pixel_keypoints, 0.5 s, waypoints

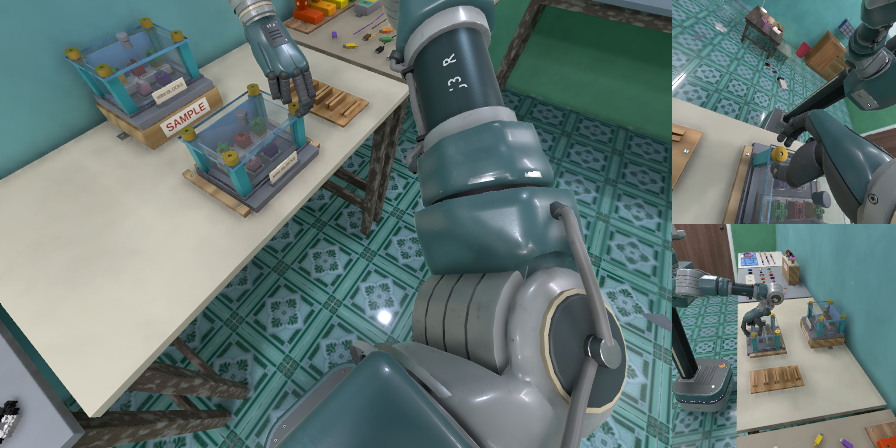R -80 -235 550, -1 55 83, 63 65 -42, 32, tips 15 23 124, 24 70 125, 7 70 125, -10 40 66, -21 39 59. Base. Head -41 57. Camera 454, 0 -54 -84

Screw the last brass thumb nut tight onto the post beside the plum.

R450218501453313495464326506t500510500i500491500m500495500r500500500l500500500 B500500500
